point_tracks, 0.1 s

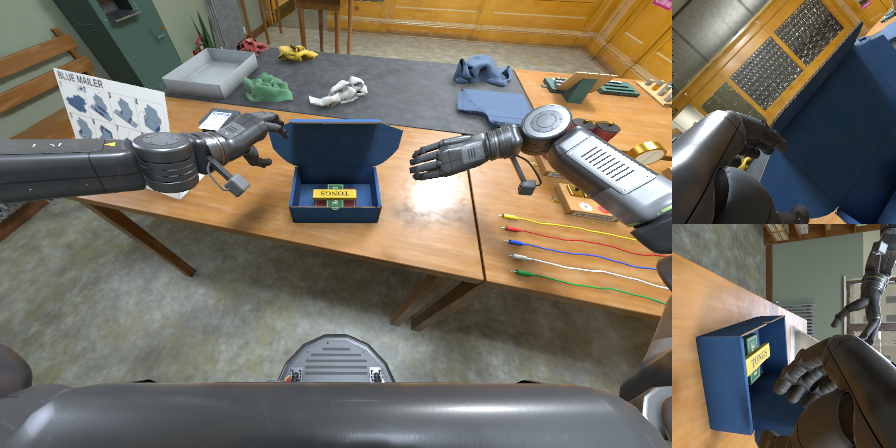R 221 -133 562, -40 -5 91, -87 34 -37, 34, tips 15 22 125, 21 71 125, 4 71 125, -13 72 122, -27 74 109. L -146 -167 515, 20 4 98, -48 87 6, 60, tips 16 -22 124, 21 -94 126, 4 -102 126, -12 -104 122, -28 -97 106. Base. Head 0 53. Camera 547, 0 -57 -82
0: (468.2, 159.9, 0.453)
1: (430.5, 167.4, 0.572)
2: (415.0, 172.7, 0.552)
3: (0.015, 0.022, 0.125)
4: (0.021, 0.071, 0.125)
5: (0.004, 0.071, 0.125)
6: (-0.013, 0.072, 0.122)
7: (-0.027, 0.074, 0.109)
10: (239.0, 126.0, 0.397)
11: (263.4, 165.9, 0.517)
12: (279.6, 134.8, 0.512)
13: (0.016, -0.022, 0.124)
14: (0.021, -0.094, 0.126)
15: (0.004, -0.102, 0.126)
16: (-0.012, -0.104, 0.122)
17: (-0.028, -0.097, 0.106)
base: (0.000, 0.000, 0.000)
head: (0.002, 0.919)

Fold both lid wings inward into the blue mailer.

0: (463.8, 156.1, 0.471)
1: (425.8, 160.3, 0.587)
2: (411.6, 167.1, 0.567)
10: (231.1, 114.8, 0.392)
11: (254.7, 163.1, 0.507)
12: (274.3, 133.9, 0.510)
13: (0.015, -0.021, 0.125)
14: (0.021, -0.092, 0.125)
15: (0.004, -0.098, 0.125)
16: (-0.012, -0.099, 0.122)
17: (-0.028, -0.086, 0.109)
head: (0.004, 0.917)
